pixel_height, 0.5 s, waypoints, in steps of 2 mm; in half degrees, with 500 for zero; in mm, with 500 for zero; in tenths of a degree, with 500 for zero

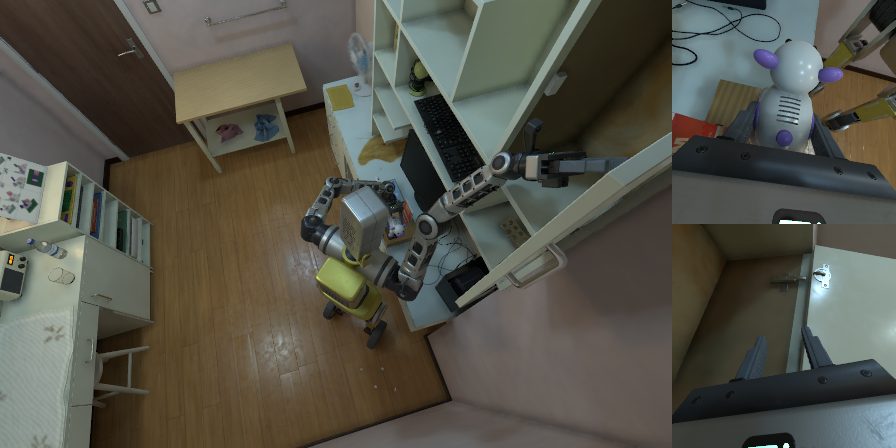R 447 484 338, 41 -72 -56, -91 -31 -28, 48. L 194 1504 732, 19 73 -66, -96 0 -28, 68. Base. Camera 1632, -7 89 44, 100 8 0

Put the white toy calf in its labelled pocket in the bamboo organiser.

R621170556520474515500 L394225057500501499492 B500500500
